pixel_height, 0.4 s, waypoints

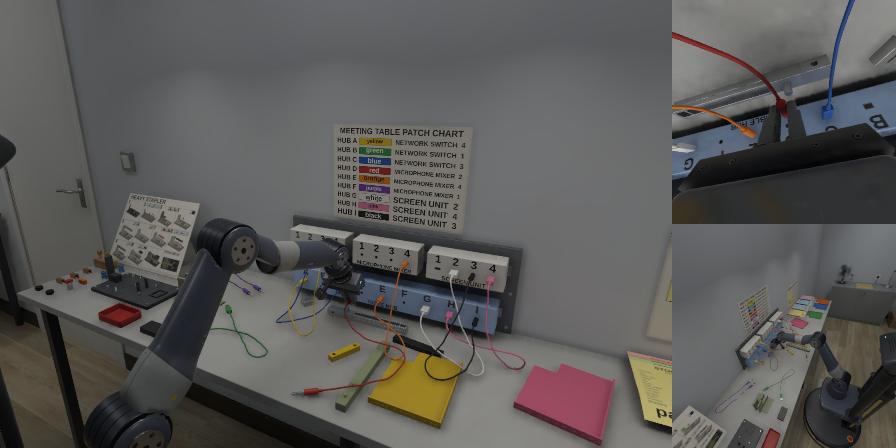R 42 572 1084, 25 85 47, -89 0 46, 12. Base. Camera 640, 0 29 96, 100 1 0

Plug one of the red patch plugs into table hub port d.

R354296070499501500488 B500500500
